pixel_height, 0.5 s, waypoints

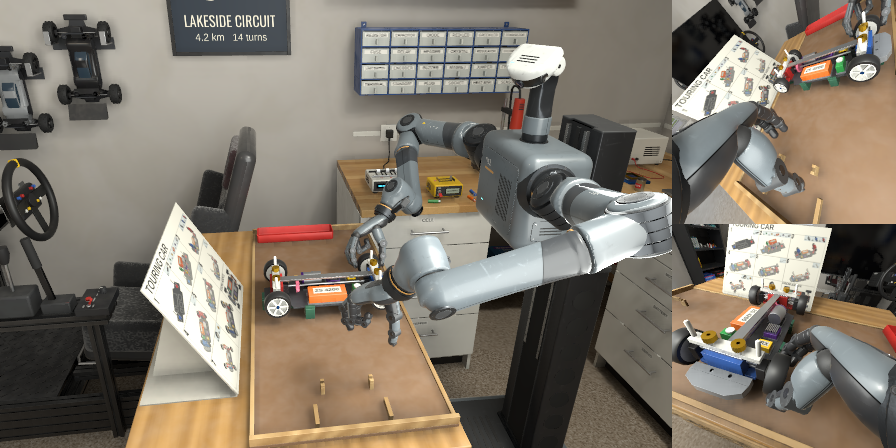R 94 669 1223, 7 86 -50, -99 1 -13, 55, tips 18 12 124, 27 84 125, 6 82 125, -14 43 56. L 75 590 805, 0 100 0, 80 0 -60, 73, tips 17 -2 123, 28 -91 125, 6 -92 124, -13 -40 66. Base. Camera 737, 0 41 91, 100 -1 0

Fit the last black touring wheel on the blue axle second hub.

R367260071500500500485t504544486i498478496m500478493r500500500 L371329146500500500501t500501500i500499500m500499500r500500500 B500500500
